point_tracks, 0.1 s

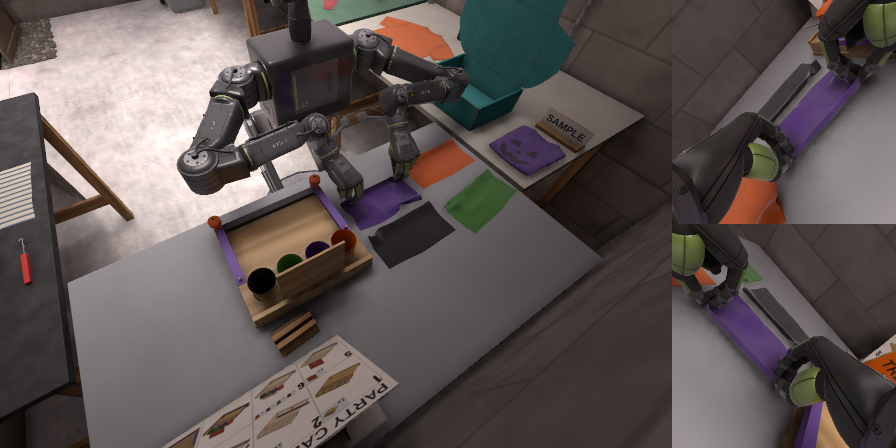R 42 -80 886, 6 65 75, 74 48 -47, 0, tips 16 43 122, 24 58 125, 6 56 125, -10 43 56, -22 42 51. L 190 -154 942, 6 65 76, -28 -72 64, 0, tips 16 -44 122, 23 -57 125, 6 -55 124, -10 -43 56, -22 -42 51. Base. Camera 725, 1 -56 -83
0: (348.3, 162.9, 0.796)
1: (346.8, 194.3, 0.891)
2: (352.0, 197.3, 0.881)
3: (0.016, 0.043, 0.122)
4: (0.024, 0.058, 0.125)
5: (0.006, 0.056, 0.125)
6: (-0.010, 0.043, 0.056)
7: (-0.022, 0.042, 0.051)
10: (399.7, 140.9, 0.850)
11: (394.4, 171.8, 0.948)
12: (397.0, 175.7, 0.935)
13: (0.016, -0.044, 0.122)
14: (0.023, -0.057, 0.125)
15: (0.006, -0.055, 0.124)
16: (-0.010, -0.043, 0.056)
17: (-0.022, -0.042, 0.051)
base: (0.000, 0.000, 0.000)

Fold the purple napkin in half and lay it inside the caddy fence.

0: (345.8, 162.0, 0.806)
1: (344.6, 193.1, 0.901)
2: (349.7, 196.0, 0.891)
3: (0.016, 0.049, 0.119)
4: (0.023, 0.052, 0.123)
5: (0.006, 0.052, 0.123)
6: (-0.011, 0.044, 0.055)
7: (-0.021, 0.041, 0.052)
10: (397.0, 140.4, 0.861)
11: (392.0, 170.9, 0.958)
12: (394.5, 174.8, 0.946)
13: (0.017, -0.050, 0.120)
14: (0.022, -0.051, 0.123)
15: (0.006, -0.052, 0.123)
16: (-0.011, -0.043, 0.056)
17: (-0.021, -0.041, 0.052)
